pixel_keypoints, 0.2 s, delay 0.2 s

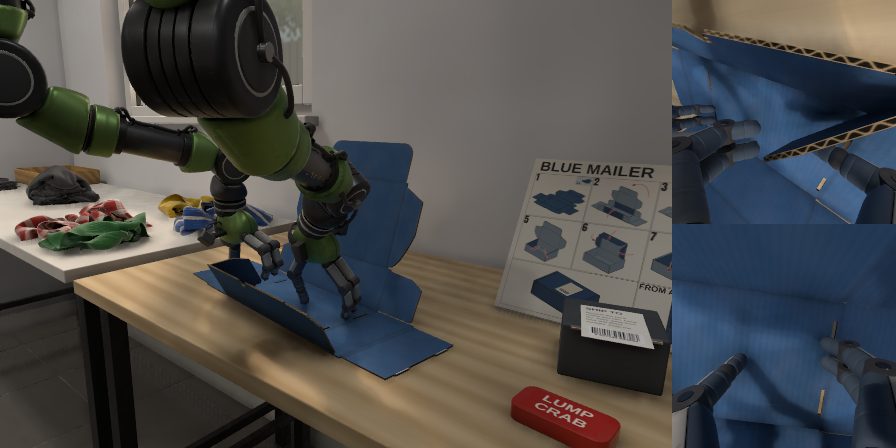R -18 137 836, 16 91 38, 81 10 -58, 80, tips 0 -49 146, 12 47 147, -12 48 147. L -138 109 894, 45 89 -4, -63 35 70, 46, tips 0 32 129, 12 -30 131, -12 -31 130. Base. Camera 330, 1 -98 -21

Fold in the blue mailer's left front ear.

R478535498464618504518637490t500494500i500500500m500529496 L394484520407571536430563557t500499500i500500500m500500500 B500500500
